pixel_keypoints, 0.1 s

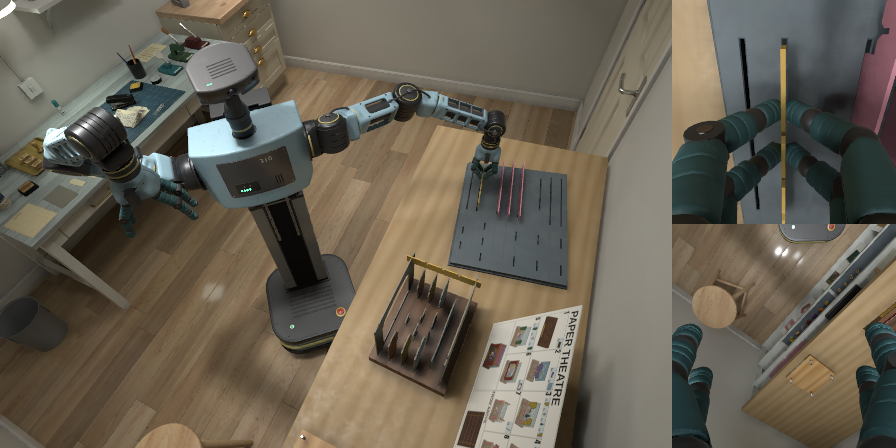R -363 -15 819, 13 60 79, 96 -28 5, 112, tips 19 -66 131, 19 66 131, -19 66 131, -19 -66 131. L 540 -190 1444, 13 60 79, 94 18 -29, 0, tips 19 6 130, 19 -7 131, -19 -7 130, -19 7 130. Base. Camera 1162, -13 -60 -79

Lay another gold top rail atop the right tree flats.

R295429500i500500500m500500500 L649388483647426483638425485t500486493i500521488m500520489r500481489 B500500500
